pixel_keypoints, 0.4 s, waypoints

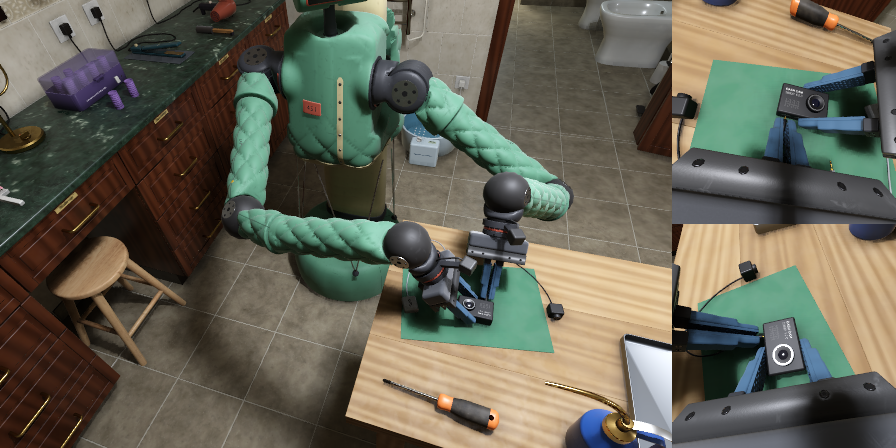R 273 170 822, 68 63 37, -30 70 -65, 45. L 317 143 840, -13 98 13, -96 -16 24, 5. Camera 753, -7 -68 -73

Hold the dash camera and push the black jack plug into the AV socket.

R598569503633602501631635509 L660520497645602494653605496
